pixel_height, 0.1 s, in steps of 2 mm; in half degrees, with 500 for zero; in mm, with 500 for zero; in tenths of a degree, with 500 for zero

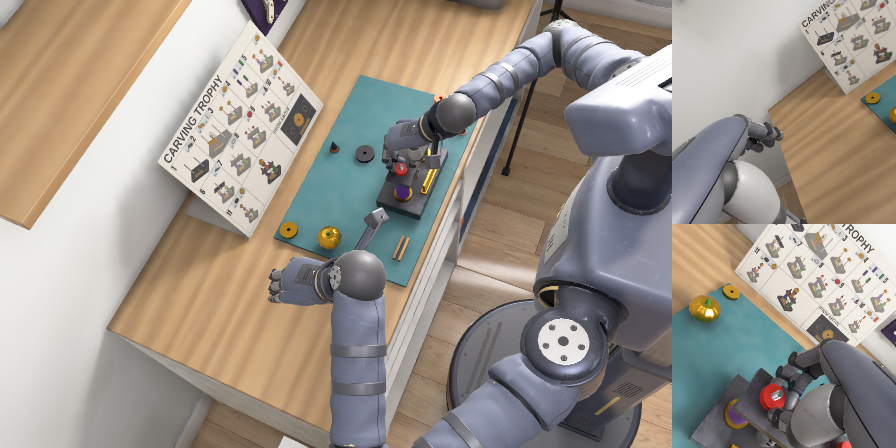R -9 1158 728, -1 100 -1, -95 0 32, 9, tips 15 34 123, 26 65 126, 5 51 120, -10 43 56, -22 42 51. L -160 952 364, 0 100 0, 91 0 -42, 96, tips 15 12 123, 21 -106 124, 4 -106 125, -13 -107 122, -28 -104 102. Base. Camera 2114, -12 88 45, 99 13 0

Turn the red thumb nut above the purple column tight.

R401167479499499500491t512535481i494474489m501502501r500500500l500499501 L315293581500500500500 B500500500
